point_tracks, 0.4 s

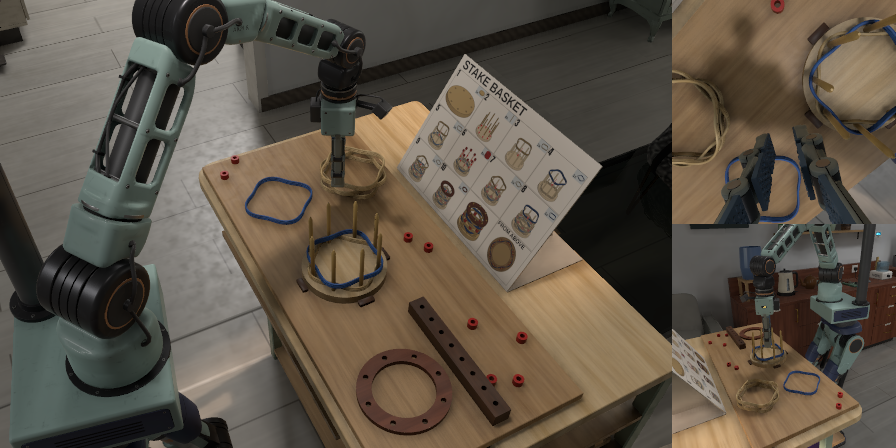R 4 -101 1350, -1 71 70, -4 70 -71, 22. Base. Camera 1874, 0 -71 -70
0: (337.7, 121.1, 1.266)
1: (337.5, 164.5, 1.365)
2: (336.8, 178.4, 1.335)
base: (0.000, 0.000, 0.000)

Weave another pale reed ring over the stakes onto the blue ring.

0: (334.2, 119.5, 1.357)
1: (336.4, 160.2, 1.456)
2: (331.1, 172.7, 1.428)
